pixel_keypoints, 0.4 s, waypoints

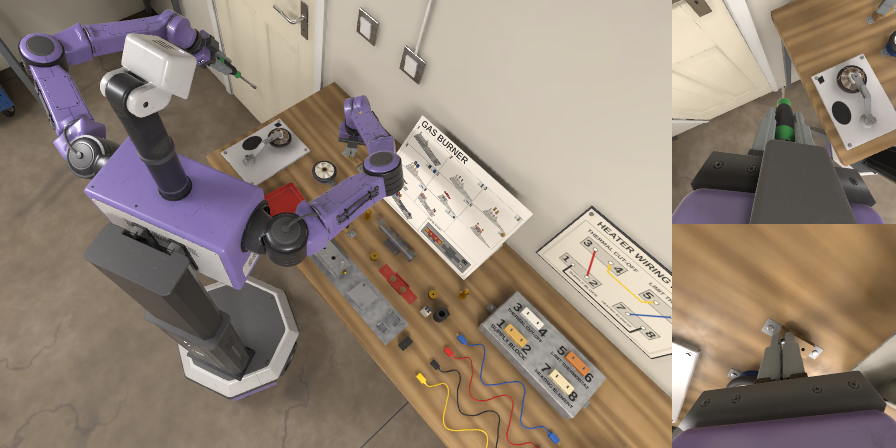R 52 -249 1491, -7 44 89, 99 15 0, 7. L -352 -507 1394, 49 21 85, 11 95 -30, 25. Base. Camera 1250, 7 -45 -89

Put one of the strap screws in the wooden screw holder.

R518358500511391500516391500 L362233500390269501390258498 B500500500
